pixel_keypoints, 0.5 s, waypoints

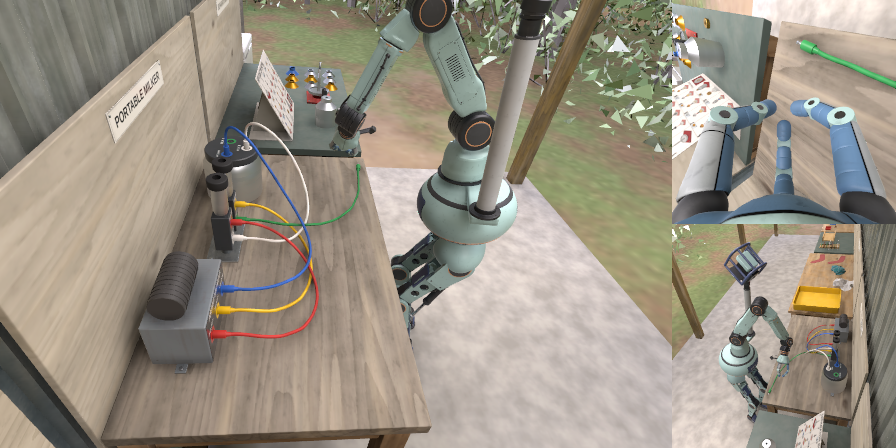R 31 -282 1392, -5 14 99, -28 95 -15, 19, tips 0 -19 145, 15 9 145, -15 9 145. Base. Camera 1607, 8 -78 -63

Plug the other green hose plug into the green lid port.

R526391559523396554523414555t500497501i504502502m496502502
